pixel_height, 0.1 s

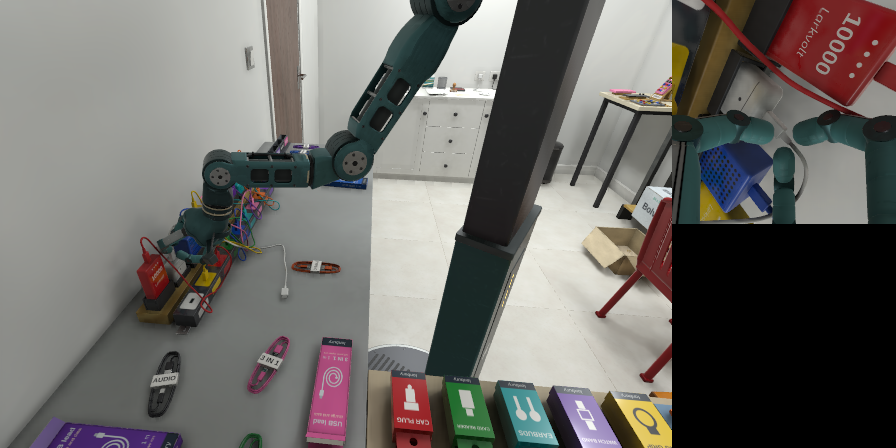R -365 472 639, -79 61 0, -61 -79 6, 18, tips 0 -18 137, 15 9 136, -14 8 137. Base. Camera 580, 1 53 85, 100 -1 0

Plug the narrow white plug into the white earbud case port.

R175247116500500500506t500496501i503502501m500500500 B500500500
